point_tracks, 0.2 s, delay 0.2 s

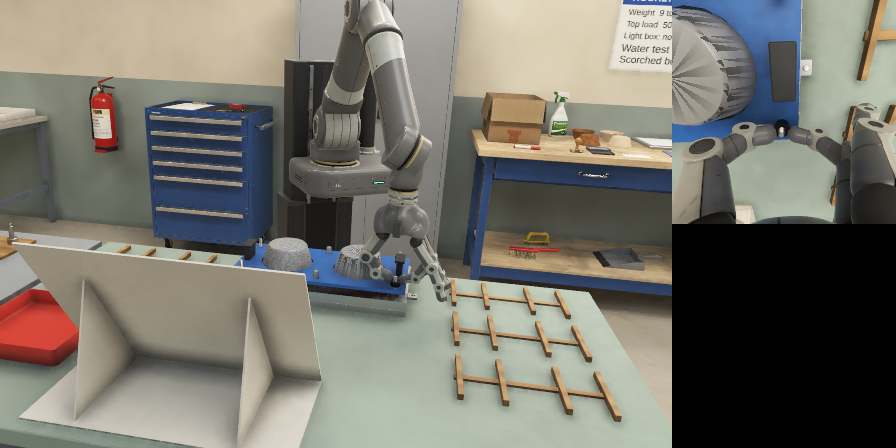R 130 122 1155, -3 95 32, 97 11 -23, 14, tips 0 -22 158, 30 102 174, 0 15 160, -30 97 175. Base. Camera 549, 4 -95 -32
0: (399.7, 226.9, 1.117)
1: (388.0, 279.1, 1.159)
2: (403.7, 281.2, 1.151)
3: (0.000, -0.022, 0.158)
4: (0.030, 0.102, 0.174)
5: (0.000, 0.015, 0.160)
6: (-0.030, 0.097, 0.175)
base: (0.000, 0.000, 0.000)

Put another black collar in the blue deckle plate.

0: (400.1, 213.6, 1.109)
1: (385.2, 266.3, 1.152)
2: (407.4, 269.1, 1.141)
3: (0.000, -0.028, 0.158)
4: (0.030, 0.110, 0.169)
5: (0.000, 0.024, 0.160)
6: (-0.030, 0.107, 0.170)
